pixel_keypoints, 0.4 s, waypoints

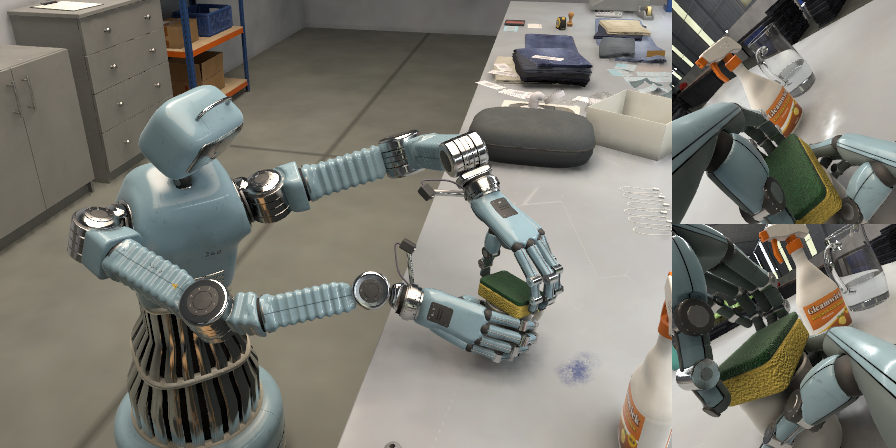R 301 163 1125, 73 7 68, 63 31 -71, 82, tips 16 38 128, 24 136 128, 6 136 127, -11 136 123, -28 135 106. L 297 106 1088, 2 88 47, -51 -40 76, 105, tips 16 -28 127, 25 -149 127, 6 -150 127, -11 -150 122, -27 -153 106. Camera 735, -2 -88 -47

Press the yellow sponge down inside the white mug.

R628639500649622495689653505t500505501i500495500m500498500r500498500l500500500 L679462490644532493698584490t500506499i500494500m500494500r500495500l500498498
